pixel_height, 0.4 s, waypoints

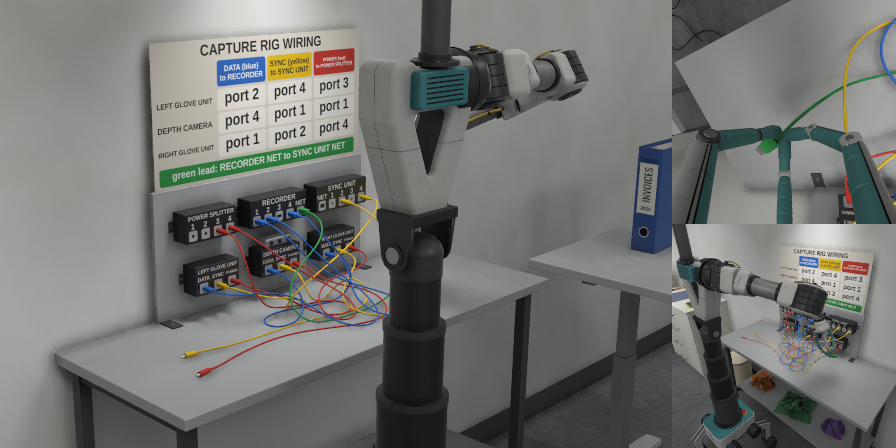R 228 685 2493, 17 94 29, -98 16 7, 1, tips 0 -10 198, 3 3 196, -5 4 197. Base. Camera 843, 0 26 97, 100 -1 0

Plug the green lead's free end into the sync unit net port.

R389211214501443502499t500512496i490493496m512492495
